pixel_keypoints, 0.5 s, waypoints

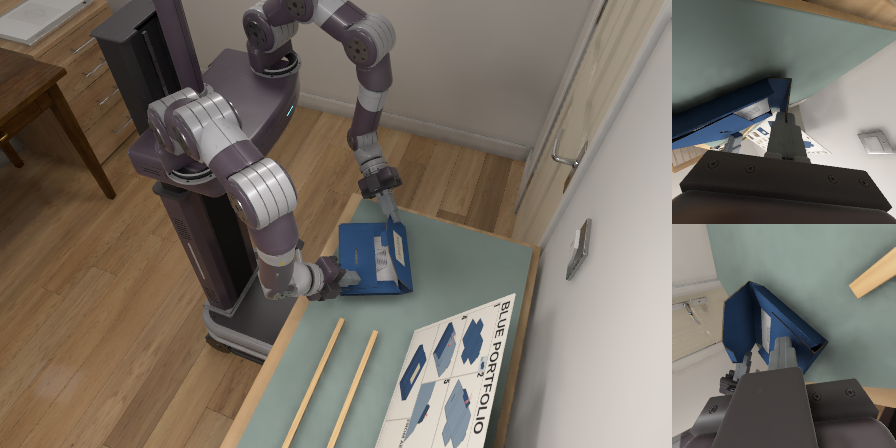R 39 125 1122, 71 6 71, -51 73 45, 0. L 143 -13 1199, 35 93 -14, 81 -37 -46, 1. Base. Camera 1012, -2 -62 -79

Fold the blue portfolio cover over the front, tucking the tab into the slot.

R479581502518575502514584502 L523434512549491503545495502 B500500500
